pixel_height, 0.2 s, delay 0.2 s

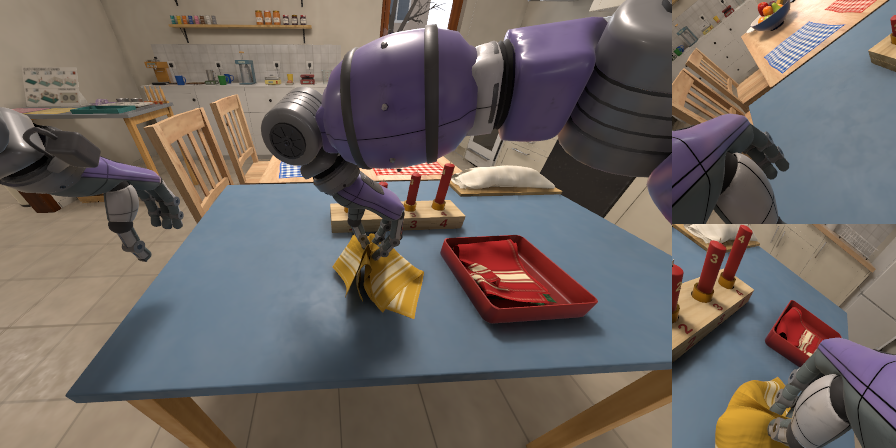R 61 256 309, 0 100 0, 100 0 5, 1, tips 17 39 123, 22 55 126, 3 54 125, -13 49 122. L -267 213 276, 0 100 0, 3 0 -100, 60, tips 15 -10 124, 21 -84 126, 4 -84 125, -13 -85 121. Base. Camera 336, 0 57 82, 100 0 0

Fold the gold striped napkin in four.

R363246072500500500499t500514495i499489496m501497498r500500500 L158234123500500500499t500500500i500500500m500500501r500500500 B500500500
